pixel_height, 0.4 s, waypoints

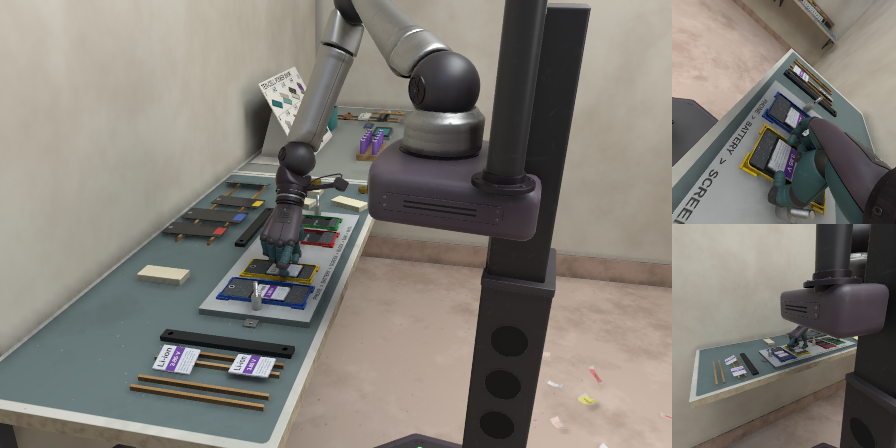R -88 556 1066, 0 100 0, -22 0 -98, 26, tips 17 20 106, 16 77 107, 6 45 64, -10 42 58, -22 41 52. Base. Camera 573, 0 39 92, 100 -1 0

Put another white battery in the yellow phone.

R289270019500500500502t499498500i499502502m500500500r500500500l501500501 B500500500
